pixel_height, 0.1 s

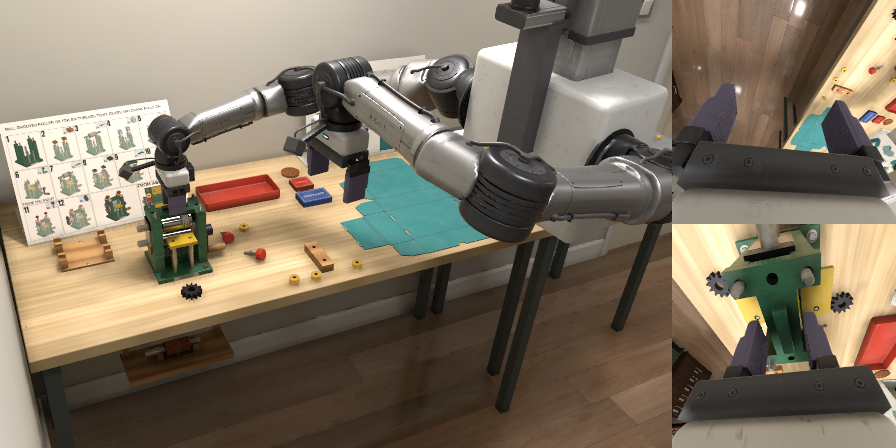R -315 871 1404, 1 100 1, -46 0 89, 41. L 39 580 1040, 0 100 0, -58 0 82, 94. Base. Camera 1043, 4 54 84, 100 -7 0

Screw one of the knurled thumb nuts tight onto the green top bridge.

R174192199500495500503 L335179463 B500500500
